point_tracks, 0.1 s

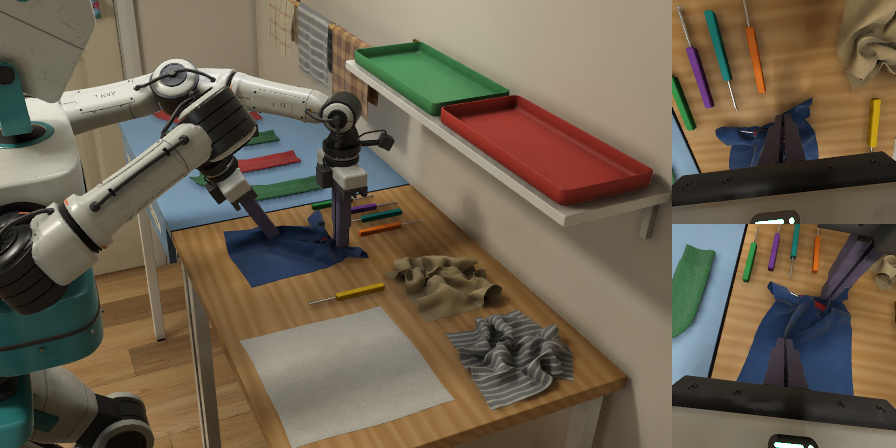R -128 12 1475, 46 65 60, 39 46 -80, 2. L 10 28 1460, 0 87 50, 39 46 -80, 3. Base. Camera 1554, 0 -87 -50
0: (236.1, 187.0, 1.403)
1: (267.2, 226.4, 1.484)
2: (270.8, 231.7, 1.466)
10: (340.5, 181.8, 1.400)
11: (342.5, 240.4, 1.450)
12: (337.7, 234.7, 1.469)
base: (0.000, 0.000, 0.000)

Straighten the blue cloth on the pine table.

0: (235.5, 185.5, 1.401)
1: (266.8, 225.3, 1.482)
2: (270.1, 230.1, 1.466)
10: (340.5, 180.5, 1.398)
11: (342.3, 238.7, 1.450)
12: (338.2, 233.8, 1.466)
